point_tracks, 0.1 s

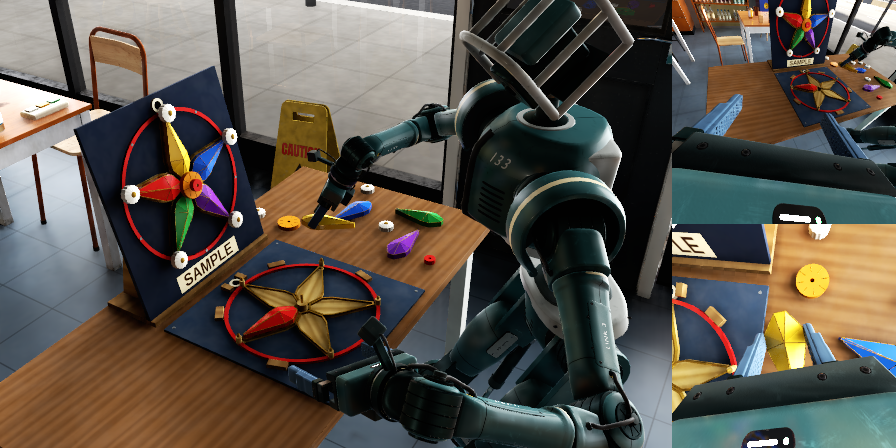R -47 -18 1737, -46 69 56, 21 -53 82, 52. L -4 192 991, -54 -9 84, 84 -19 52, 110. Base. Camera 975, -1 -85 -53
0: (338.7, 180.1, 1.670)
1: (312.1, 223.5, 1.707)
2: (319.0, 208.1, 1.767)
10: (384.0, 385.8, 0.890)
11: (370.4, 348.3, 1.024)
12: (291.8, 375.2, 0.957)
base: (0.000, 0.000, 0.000)

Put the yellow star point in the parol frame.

0: (337.0, 178.6, 1.664)
1: (312.3, 224.2, 1.693)
2: (314.0, 209.2, 1.751)
10: (384.0, 385.8, 0.890)
11: (370.4, 348.2, 1.024)
12: (291.8, 375.1, 0.957)
